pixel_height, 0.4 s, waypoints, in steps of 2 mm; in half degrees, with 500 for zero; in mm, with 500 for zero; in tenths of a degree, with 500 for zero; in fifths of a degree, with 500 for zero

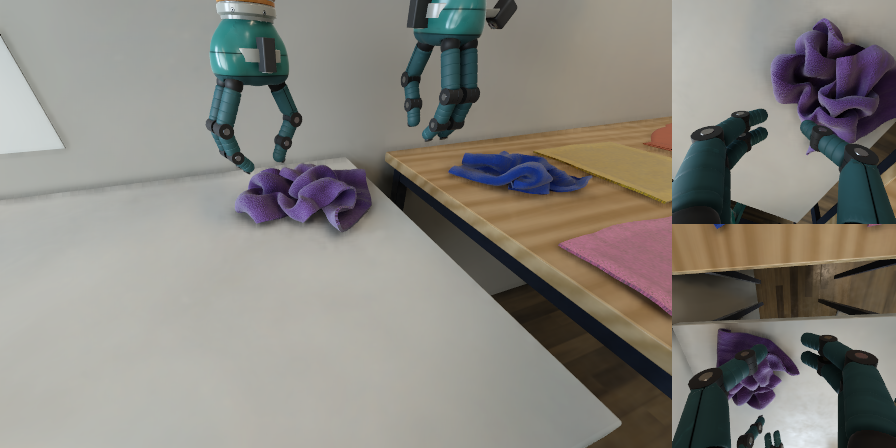R 121 91 378, -1 100 5, 32 5 -95, 37, tips 0 -27 145, 12 26 147, -12 27 147. L -102 130 357, -5 100 -3, 75 6 66, 36, tips 0 27 145, 12 -26 147, -12 -26 147. Base. Head -5 34. Camera 1061, 0 56 83, 100 0 0

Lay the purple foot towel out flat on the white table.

R407126482503509501501t500499501i500500501m500500500 L254165457503447499501t500500500i500500500m500500500 B500500500
